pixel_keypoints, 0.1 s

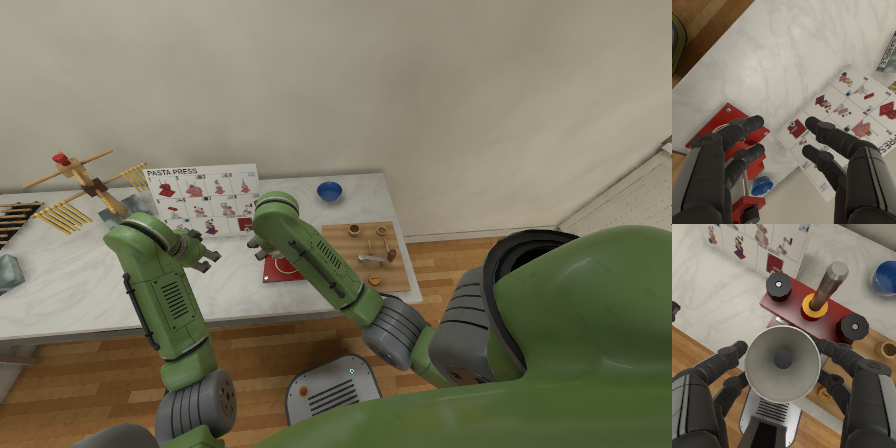R -175 52 646, -27 26 93, 79 -49 36, 75, tips 19 -48 146, 18 44 146, -18 41 146, -18 -43 147. L -378 77 630, -17 20 97, -76 -66 0, 45, tips 19 31 147, 18 -30 147, -18 -31 147, -18 30 147. Base. Camera 823, 0 -59 -81

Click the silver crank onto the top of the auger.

R439512500422540496455511503t499495500i500508500m500511500r500491500 L345533500356527500375553500t500501500i500500500m500500500r500500500 B500500500
